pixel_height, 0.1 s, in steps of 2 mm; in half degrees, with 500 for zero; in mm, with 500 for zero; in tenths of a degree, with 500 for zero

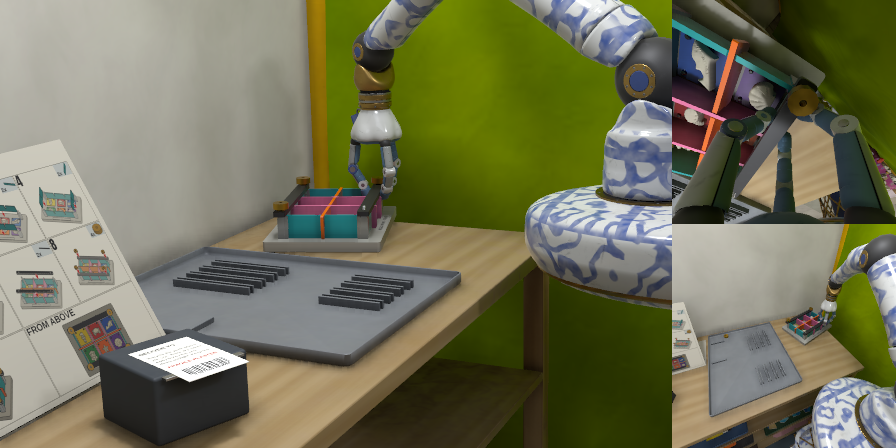R 61 422 1996, 1 100 -1, 99 -1 -15, 27, tips 0 -19 151, 22 11 148, -18 12 147. Base. Camera 1286, -1 24 97, 100 4 0

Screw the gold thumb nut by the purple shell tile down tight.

R375190432500508500484t500509497i497500499m498500500
